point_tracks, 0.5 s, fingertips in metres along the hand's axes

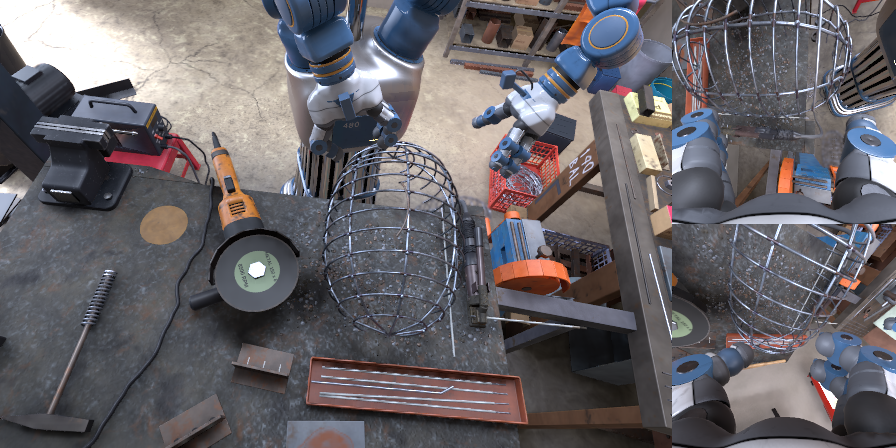R 37 -129 566, 32 67 67, 94 -33 -12, 54, tips 0 -39 110, 15 37 111, -15 37 111. L 297 -158 668, -56 56 61, -2 -75 67, 115, tips 0 72 116, 15 -71 117, -15 -71 117. Camera 739, 8 -50 -86
0: (334.0, 71.1, 0.486)
1: (336.3, 150.8, 0.571)
2: (379.6, 134.7, 0.562)
3 thumb: (0.000, -0.039, 0.110)
4 index: (0.015, 0.037, 0.111)
5 middle: (-0.015, 0.037, 0.111)
10: (550.7, 89.7, 0.595)
11: (481.0, 120.1, 0.713)
12: (503.6, 162.0, 0.623)
13 thumb: (0.000, 0.072, 0.116)
14 index: (0.015, -0.071, 0.117)
15 middle: (-0.015, -0.071, 0.117)

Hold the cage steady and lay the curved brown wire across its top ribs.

done
